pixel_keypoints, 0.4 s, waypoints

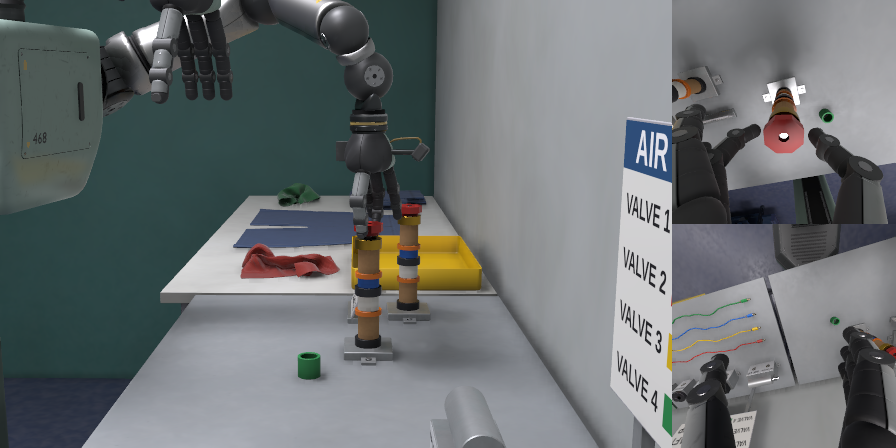R -175 -159 939, 0 98 18, 21 -17 96, 126, tips 0 -75 145, 23 74 147, 0 74 147, -23 74 147. L 54 -1 1292, 1 98 18, -33 17 -93, 55, tips 0 38 144, 23 -89 139, 0 -35 146, -23 -91 138. Base. Camera 445, 0 -98 -18

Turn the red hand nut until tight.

R347142500325297500373295500 L532386500542501504522492498t500499500i500488490m500499500r500489491 B500500500
